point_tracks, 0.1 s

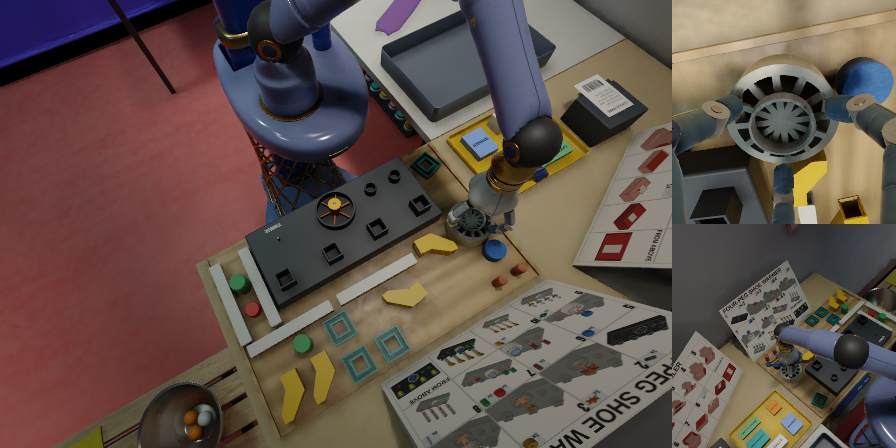R 296 -17 702, 6 40 91, -19 90 -38, 70, tips 0 -43 147, 37 21 147, -38 21 147. Base. Camera 726, -6 -40 -92
0: (495.5, 187.1, 0.593)
1: (474.6, 196.8, 0.720)
2: (473.4, 234.5, 0.685)
3: (0.000, -0.043, 0.147)
4: (0.037, 0.021, 0.147)
5: (-0.038, 0.021, 0.147)
base: (0.000, 0.000, 0.000)

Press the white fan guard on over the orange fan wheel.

0: (493.8, 188.9, 0.599)
1: (473.4, 198.2, 0.726)
2: (472.2, 235.7, 0.692)
4: (0.037, 0.021, 0.146)
5: (-0.038, 0.021, 0.146)
